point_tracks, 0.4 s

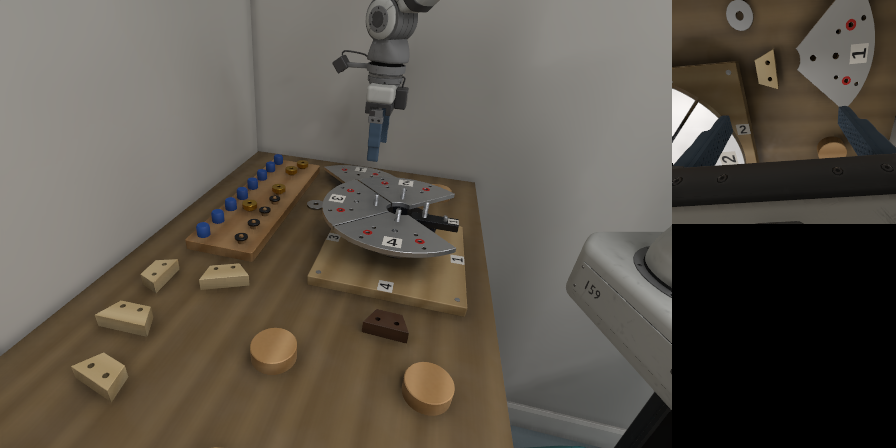R 84 -158 783, -5 86 50, 24 -47 85, 110. Base. Camera 388, 6 -86 -51
0: (383.7, 81.2, 0.723)
1: (371.5, 154.6, 0.728)
2: (381.5, 134.7, 0.838)
base: (0.000, 0.000, 0.000)

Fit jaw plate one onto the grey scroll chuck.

0: (366.6, 96.2, 0.811)
1: (355.8, 161.6, 0.817)
2: (366.2, 142.5, 0.926)
